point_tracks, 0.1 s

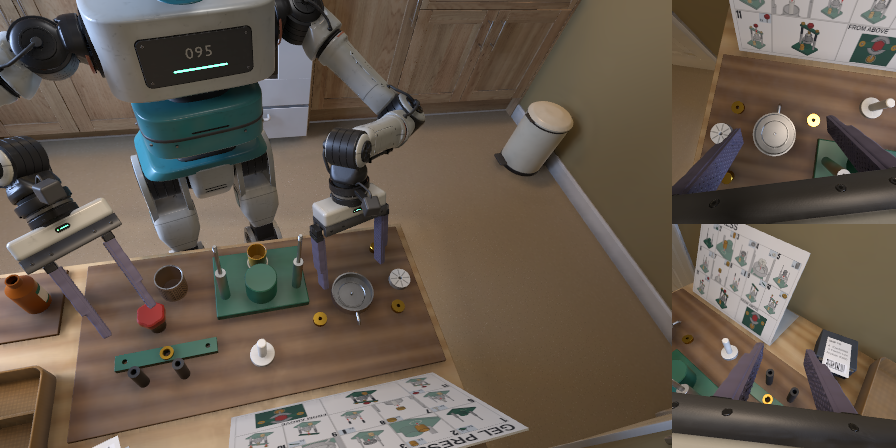R -315 136 606, 47 85 23, -71 52 -48, 59. L 32 88 801, 5 82 57, -85 33 -40, 121. Base. Camera 860, 12 -58 -81
0: (76.2, 246.2, 0.577)
1: (149.7, 297.4, 0.624)
2: (99.5, 330.2, 0.587)
10: (349.5, 217.5, 0.733)
11: (320.5, 281.2, 0.773)
12: (380.0, 254.5, 0.829)
base: (0.000, 0.000, 0.000)

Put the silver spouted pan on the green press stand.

0: (76.2, 246.3, 0.577)
1: (149.7, 297.5, 0.624)
2: (99.5, 330.3, 0.587)
10: (354.6, 235.6, 0.758)
11: (328.7, 295.0, 0.807)
12: (375.1, 257.0, 0.877)
